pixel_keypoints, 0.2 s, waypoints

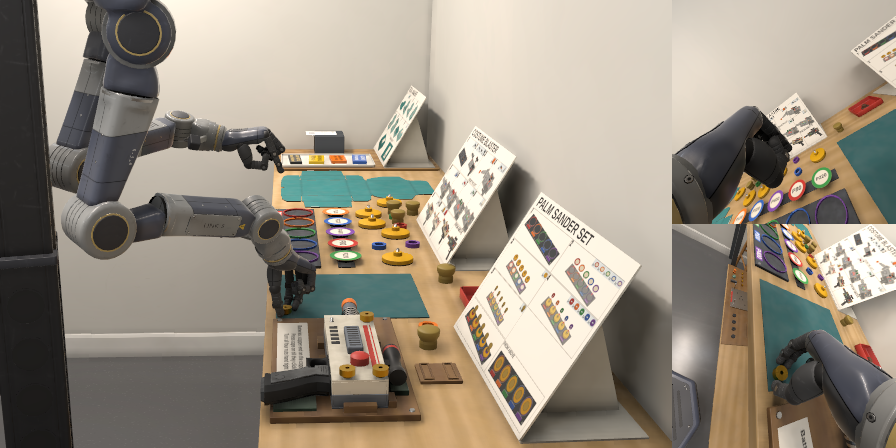R -98 161 1666, -1 96 27, 46 -24 85, 25, tips 15 26 124, 24 67 126, 7 67 125, -10 40 66, -21 39 60. L -127 -123 1887, 64 73 24, -77 62 14, 0, tips 21 -44 80, 17 -48 125, 6 -44 74, -10 -40 66, -22 -39 59. Base. Camera 614, 1 -96 -27

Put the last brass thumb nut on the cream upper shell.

R449534500444626502454617498t500504500i500497500m500496500r500500500l500500500 Lt500500501i500500500m500500500r500500500l500500500 B500500500
